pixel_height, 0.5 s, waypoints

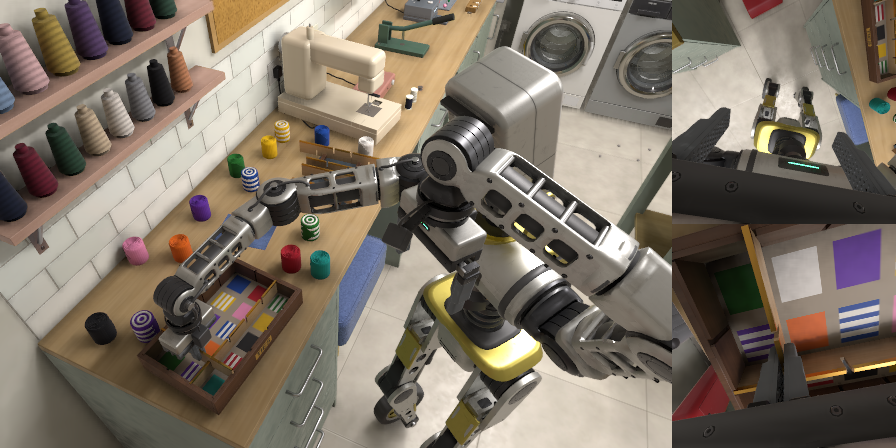R -292 934 524, 1 100 0, 49 -1 87, 3. L 134 511 411, 0 100 0, -48 0 88, 110. Base. Camera 993, 1 71 70, 100 -1 0

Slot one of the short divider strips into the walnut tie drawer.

R199355046501500501497 L427272483 B500500500
